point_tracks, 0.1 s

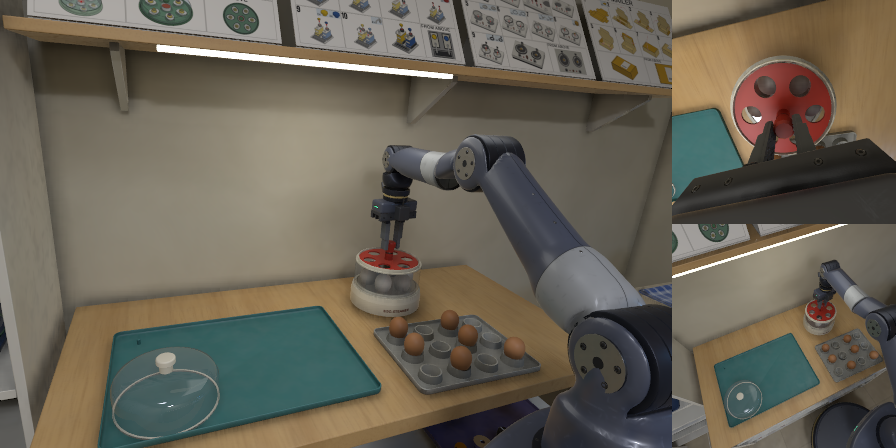R 143 53 1126, -6 95 30, 88 -9 46, 26. Base. Camera 540, 7 -95 -29
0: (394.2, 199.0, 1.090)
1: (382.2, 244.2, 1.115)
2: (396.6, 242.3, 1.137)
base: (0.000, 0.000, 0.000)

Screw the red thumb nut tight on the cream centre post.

0: (394.1, 198.9, 1.091)
1: (385.2, 242.8, 1.126)
2: (392.8, 243.3, 1.127)
